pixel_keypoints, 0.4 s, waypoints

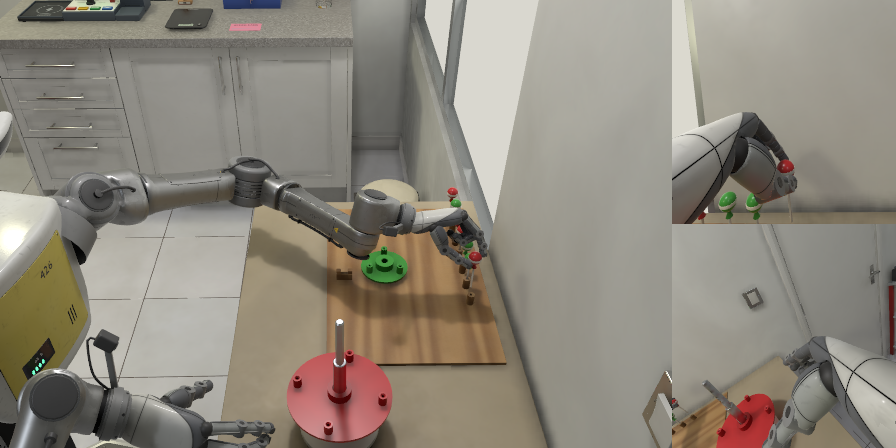R -142 255 849, 57 2 82, 73 44 -52, 104, tips 9 -10 133, 25 112 135, 7 113 135, -11 113 131. L 284 67 1254, 62 78 11, -79 61 8, 10, tips 15 -32 134, 16 -68 135, 7 -47 73, -11 -44 65. Base. Camera 986, 0 -78 -62

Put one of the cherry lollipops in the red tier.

R329804500 L572483454600564447610557445t501484495i502515496m500500495r500499496 B500500500
